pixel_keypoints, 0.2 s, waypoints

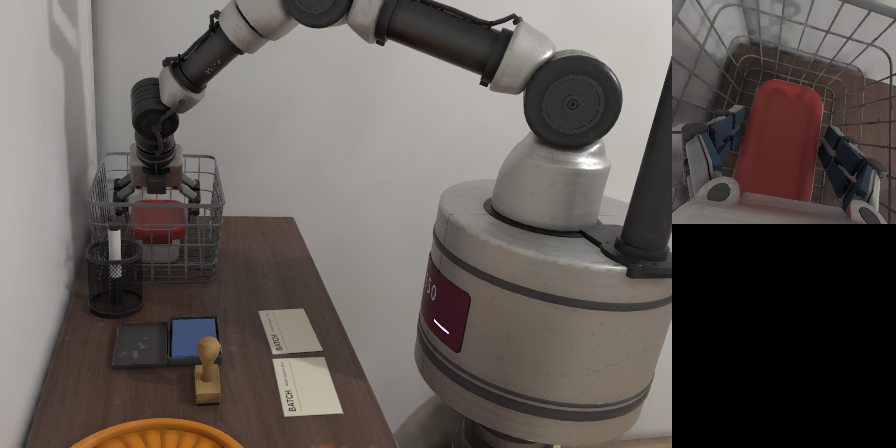R -333 -22 1179, -19 62 76, 97 -1 25, 109. Camera 509, 10 -93 -36

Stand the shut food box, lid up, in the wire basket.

R321376476286444478359446478
